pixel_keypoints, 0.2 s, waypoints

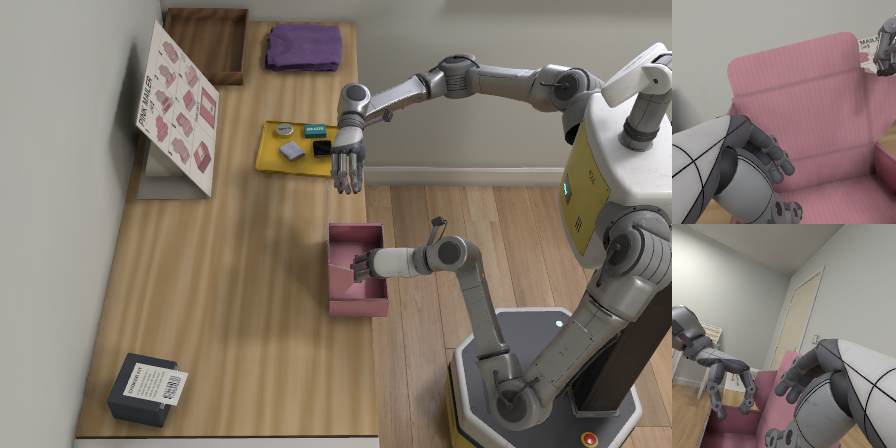R 46 -88 1824, 10 99 9, -32 12 -94, 38, tips 14 25 133, 25 78 135, 6 79 135, -12 80 132. L 73 102 1779, -39 29 87, 92 5 39, 30, tips 15 -28 134, 25 -73 136, 7 -74 136, -12 -74 131. Base. Camera 2292, 3 -65 -76

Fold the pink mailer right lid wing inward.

R502363504518436499507436496t500498500i500501500m500500500r500500500 L548541502538567500521563505t500501499i500499500m500500500r500500500 B500500500
